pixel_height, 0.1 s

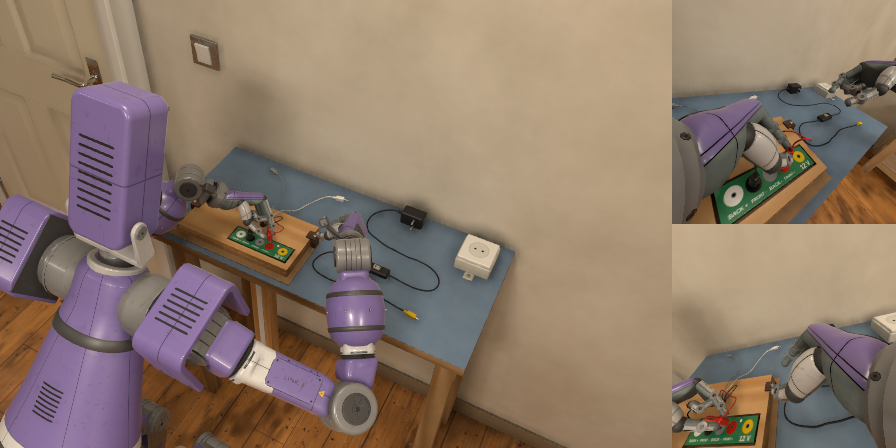R 19 1057 1008, -56 65 51, 67 0 74, 20, tips 15 23 124, 15 71 125, 7 43 74, -10 40 66. L -128 1127 1058, 50 68 -54, -73 0 -68, 1, tips 14 -34 124, 18 -55 126, 6 -45 62, -10 -44 55. Base. Camera 1202, 2 72 70, 100 -3 0

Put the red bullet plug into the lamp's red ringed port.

R328227144500500500499t500500500i500500500m500500500r500500500 L267232071495500509499t503485495i501517493m500500500r500500500 B500500500
